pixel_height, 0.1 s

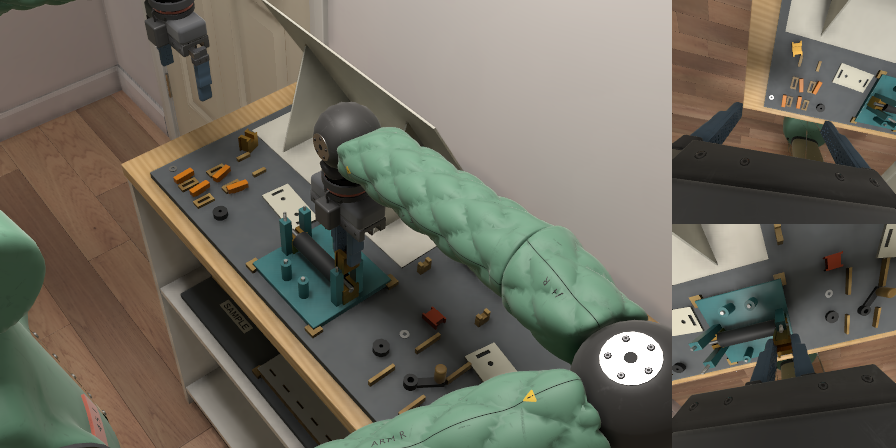R 8 906 796, 0 100 -7, 61 -5 -79, 21. L -252 813 1099, 0 100 0, 62 0 -79, 110. Camera 1033, -1 73 68, 100 1 0

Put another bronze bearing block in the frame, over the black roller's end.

R346253124506500498479 L184074220
